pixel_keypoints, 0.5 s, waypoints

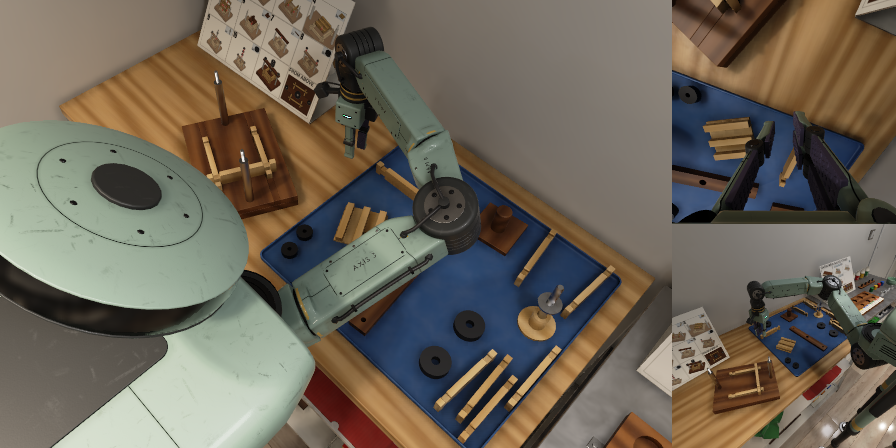R 36 -166 1251, -2 57 82, 40 -74 53, 23. Base. Camera 1046, 2 -57 -82

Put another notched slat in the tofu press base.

R571353523557419523571404519 B500500500
